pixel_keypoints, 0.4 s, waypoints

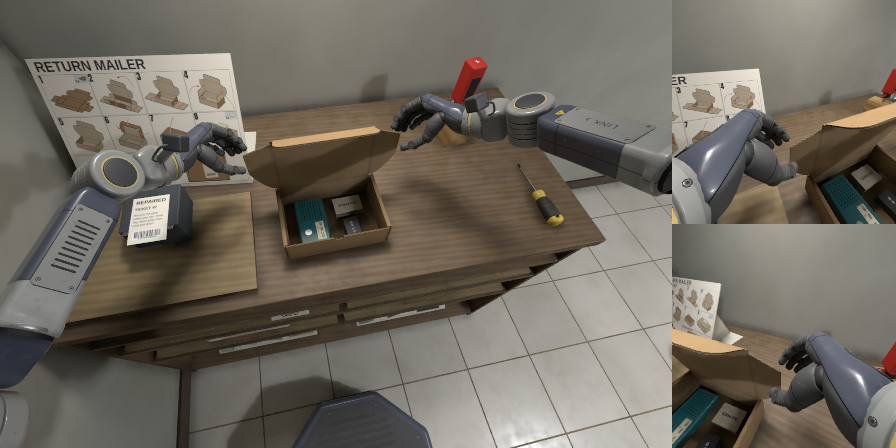R 141 -191 650, -65 40 65, -25 -92 31, 38, tips 15 20 124, 21 73 125, 4 73 125, -13 73 122, -28 74 109. L -195 -132 609, 58 19 79, 13 94 -32, 35, tips 15 -22 125, 21 -72 126, 4 -73 126, -12 -73 122, -27 -75 109. Base. Camera 1473, 2 -50 -87

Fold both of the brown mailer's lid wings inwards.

R601320516558387517550360512t500504500i500495500m500494500r500492500l500492500 L359369529415417530415393520t500492500i500511500m500509500r500508500l500508500 B500500500
